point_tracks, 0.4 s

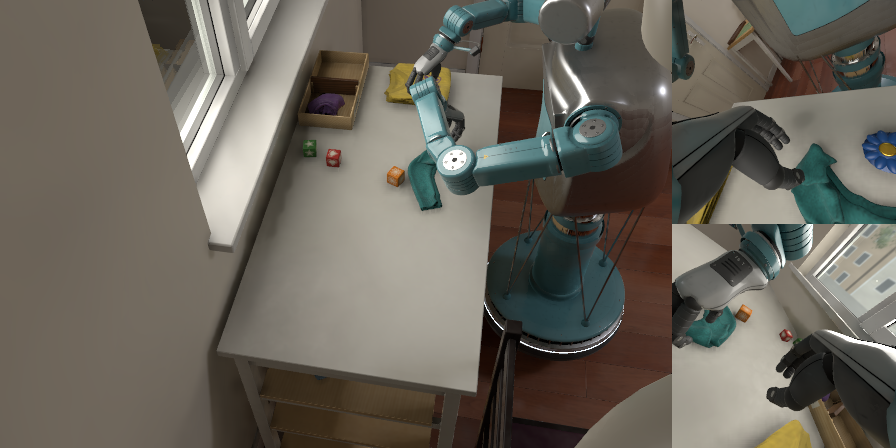R 252 -387 2010, -9 71 70, -82 34 -45, 26, tips 15 26 124, 21 67 125, 4 68 126. L 317 -238 1959, -4 70 72, -79 41 -45, 44, tips 15 -18 125, 21 -77 125, 4 -77 125. Base. Camera 1423, -6 -64 -77
0: (428.5, 54.7, 1.926)
1: (427.0, 88.9, 2.020)
2: (414.9, 92.9, 1.999)
3: (0.015, 0.026, 0.124)
4: (0.021, 0.067, 0.125)
5: (0.004, 0.068, 0.126)
10: (453.0, 104.9, 1.873)
11: (437.9, 143.5, 1.945)
12: (454.0, 135.5, 1.974)
13: (0.015, -0.018, 0.125)
14: (0.021, -0.077, 0.125)
15: (0.004, -0.077, 0.125)
base: (0.000, 0.000, 0.000)

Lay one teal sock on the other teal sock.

0: (428.5, 54.7, 1.926)
1: (427.0, 88.8, 2.021)
2: (414.9, 92.9, 1.999)
5: (0.004, 0.067, 0.126)
10: (449.4, 116.4, 1.902)
11: (438.1, 154.3, 1.973)
12: (448.5, 146.6, 2.000)
13: (0.015, -0.025, 0.125)
14: (0.021, -0.068, 0.125)
15: (0.004, -0.069, 0.125)
